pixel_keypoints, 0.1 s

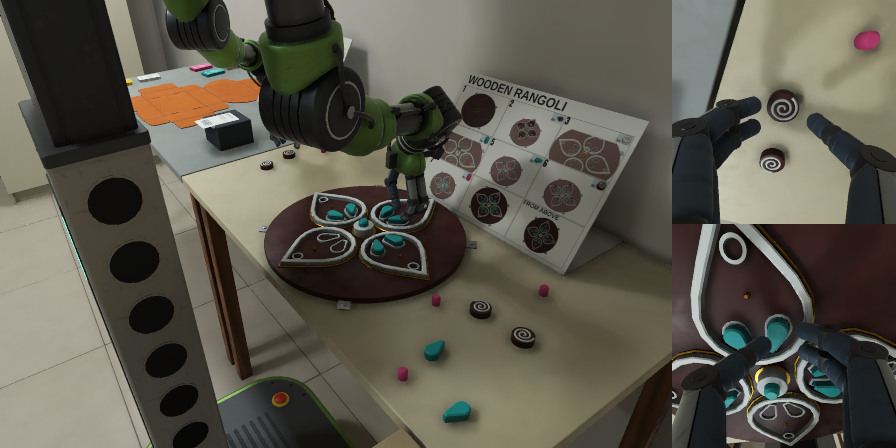R 141 -34 1057, 0 86 51, 49 44 -75, 23, tips 0 -20 146, 12 19 146, -12 20 147. L -135 -233 1419, 5 85 53, 82 27 -51, 42, tips 0 30 145, 12 -29 147, -12 -29 147. Base. Camera 598, -5 -85 -53

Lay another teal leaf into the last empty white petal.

R577403438565478446579494438t500499500i500500500m500501500 L447314500461379498442373501t500500500i500499500m500500500 B500500500
